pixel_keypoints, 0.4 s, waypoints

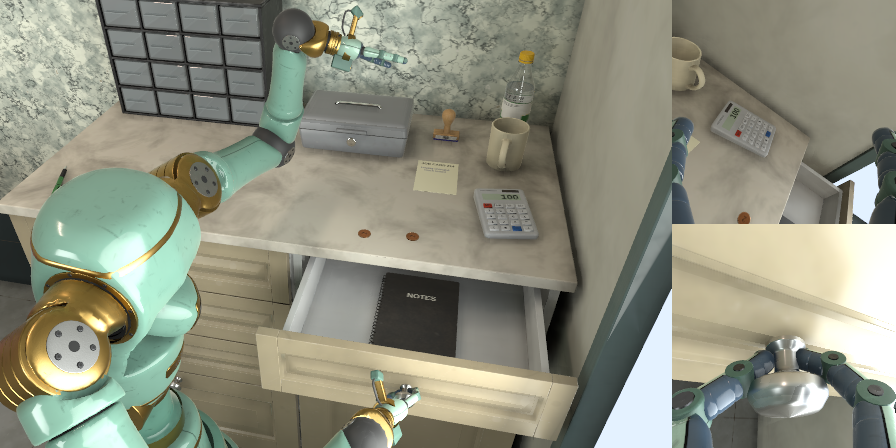R 110 269 915, 43 -13 89, 85 -28 -45, 8, tips 0 -10 93, 0 9 94. L 96 -268 949, 95 23 21, 16 20 -97, 83, tips 0 50 96, 0 -49 97. Camera 1562, 0 -80 -60

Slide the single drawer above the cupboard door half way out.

R537828467560775470571772473t500522486i500467470 L488226500565254500549261500
